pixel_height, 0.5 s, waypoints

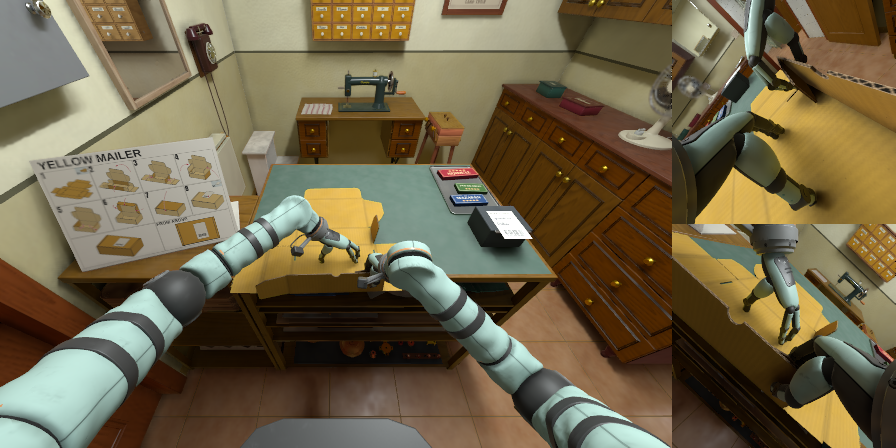R 85 529 337, -14 99 -7, -8 6 99, 10, tips 11 30 102, 17 52 104, 3 52 103. L 7 553 421, 3 100 1, -100 3 -4, 81, tips 12 8 102, 18 -88 105, 3 -90 105. Base. Head 0 40. Camera 566, 0 70 72, 100 0 0

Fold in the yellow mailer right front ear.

R368279037501500500504t502498502i500502500m500503501 L337261002499500501488t504499500i500499500m501506501 B500500500 E501500
